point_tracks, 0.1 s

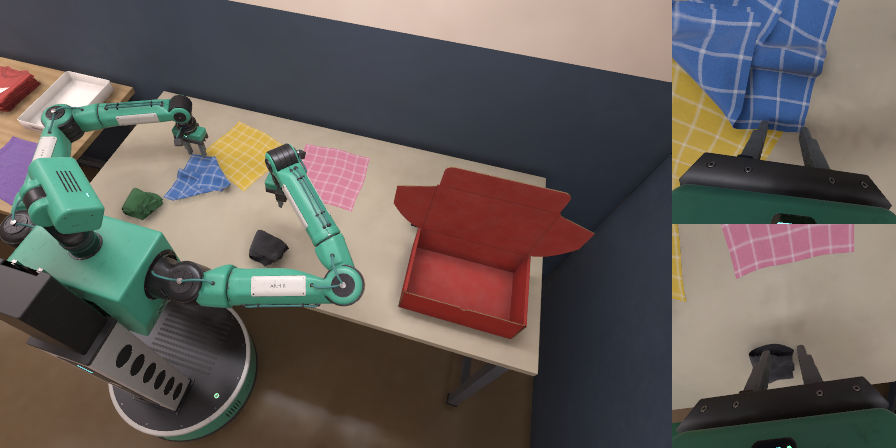R -147 -59 1282, -2 54 84, 96 25 -14, 38. L -523 -270 1560, -2 55 83, -96 -23 13, 46. Base. Camera 2019, 1 -54 -84
0: (284.1, 179.6, 1.181)
1: (278.7, 201.7, 1.286)
2: (296.2, 206.3, 1.278)
10: (187.2, 127.7, 1.460)
11: (188.1, 149.6, 1.564)
12: (204.2, 153.2, 1.556)
base: (0.000, 0.000, 0.000)

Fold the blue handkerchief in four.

0: (284.0, 179.6, 1.181)
1: (278.7, 201.7, 1.286)
2: (296.2, 206.3, 1.278)
10: (186.8, 128.0, 1.460)
11: (187.7, 150.1, 1.564)
12: (204.1, 153.2, 1.556)
